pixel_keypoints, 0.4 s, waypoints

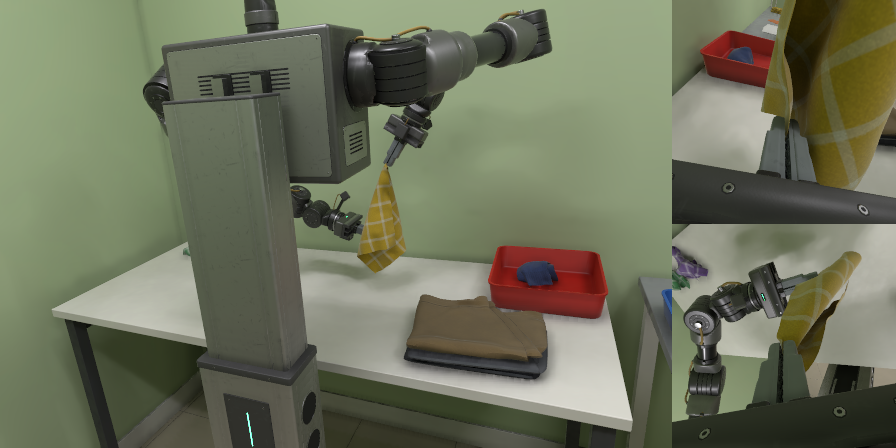R 152 -179 1326, -44 82 36, 77 55 -31, 2. L 125 33 1416, 89 31 -33, -42 30 -86, 2. Base. Camera 636, -8 -95 -30

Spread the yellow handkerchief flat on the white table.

R574343496550396499559404497 L488464503518495515520493509
